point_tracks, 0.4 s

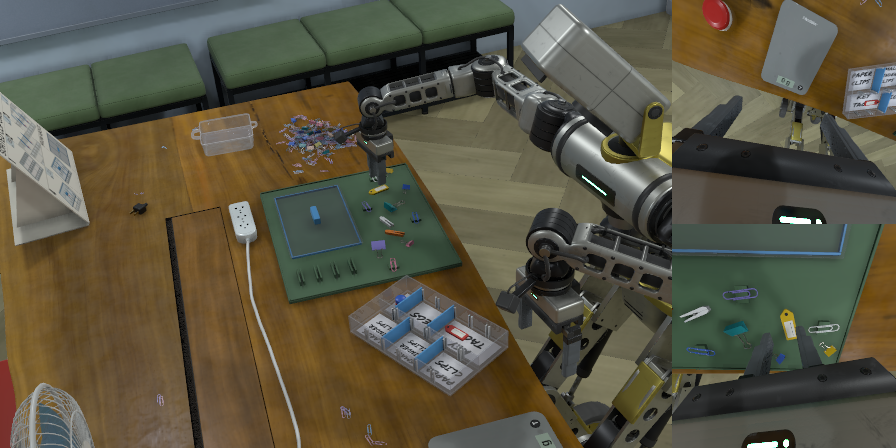R 105 -122 2210, 10 82 57, -44 -48 76, 33. L 325 185 1348, 10 81 57, -37 -50 78, 110. Base. Camera 1238, -10 -81 -57
0: (372.9, 133.6, 2.142)
1: (381.6, 179.6, 2.190)
2: (371.6, 170.5, 2.230)
10: (548.2, 282.7, 1.279)
11: (522.7, 318.0, 1.399)
12: (569.9, 369.4, 1.297)
base: (0.000, 0.000, 0.000)

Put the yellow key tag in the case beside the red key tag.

0: (371.6, 132.5, 2.149)
1: (380.4, 178.1, 2.199)
2: (370.0, 169.1, 2.238)
10: (548.1, 282.8, 1.279)
11: (522.6, 318.2, 1.399)
12: (569.8, 369.6, 1.297)
